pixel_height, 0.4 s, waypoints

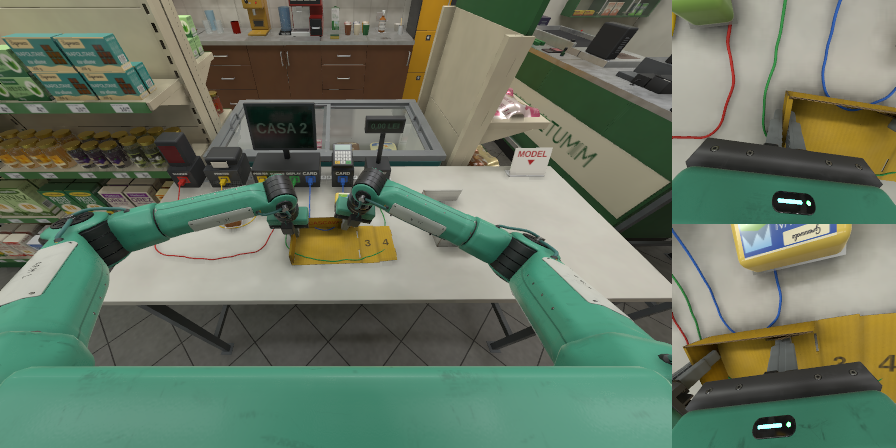R 30 566 464, -25 95 18, 97 26 0, 0. L -134 574 440, 0 98 18, 100 -1 2, 6. Base. Head 0 50. Camera 597, 0 77 64, 100 0 0

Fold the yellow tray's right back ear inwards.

R357231031500500500500 L294233022500501500499 B500500500
